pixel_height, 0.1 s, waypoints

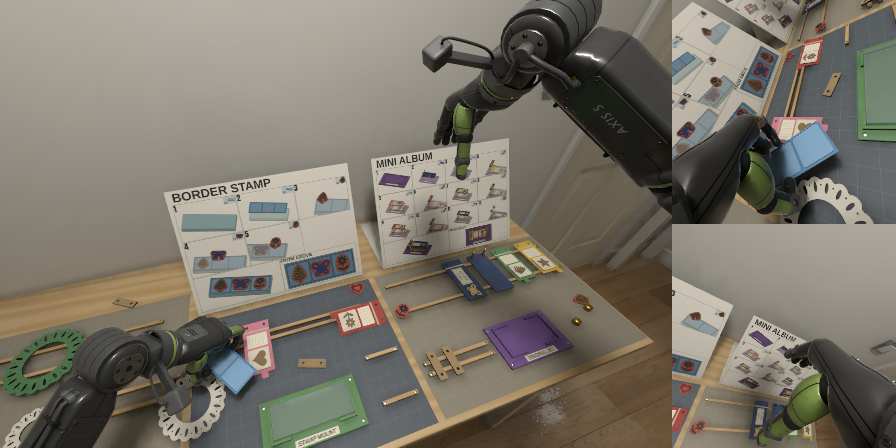R 197 243 450, 0 100 0, -1 0 100, 96, tips 15 -12 123, 21 106 124, 4 106 125, -13 107 122, -28 104 102. L -225 584 244, 0 100 0, -57 0 -82, 29, tips 16 -17 107, 16 -78 108, 6 -45 63, -10 -42 57, -21 -41 51. Base. Camera 633, 0 67 74, 100 0 0

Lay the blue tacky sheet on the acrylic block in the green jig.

R449153390500500500500 L230364048500487500485t500496499i501506498m500500500r500500499l501500500 B500500500
